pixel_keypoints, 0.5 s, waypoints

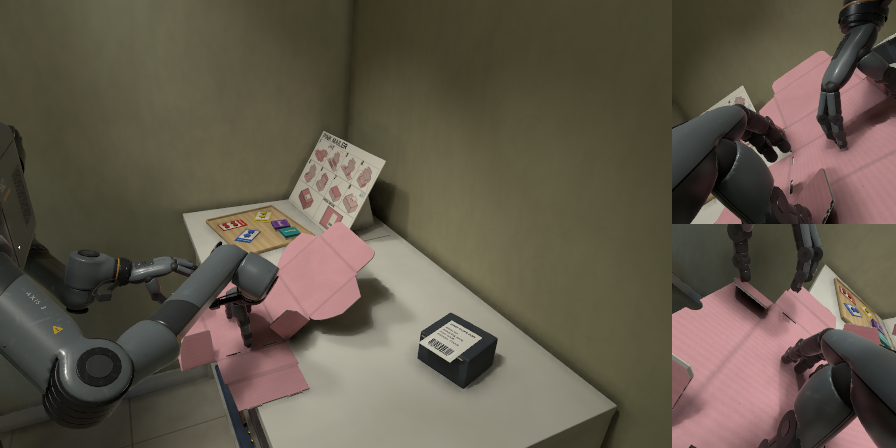R -218 235 1054, -2 90 44, -44 -41 80, 95, tips 17 -7 123, 29 104 124, 6 105 125, -18 105 121. L -362 167 1101, 49 69 52, -74 65 -17, 61, tips 17 -8 123, 27 -85 125, 6 -85 125, -16 -85 121. Base. Camera 681, 3 -91 -42

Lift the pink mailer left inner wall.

R402592509413682501398637508t501500500i500501500m500503500r500499500 L315528576336587578356554585t500500500i500499500m500500500r500500500 B500500500
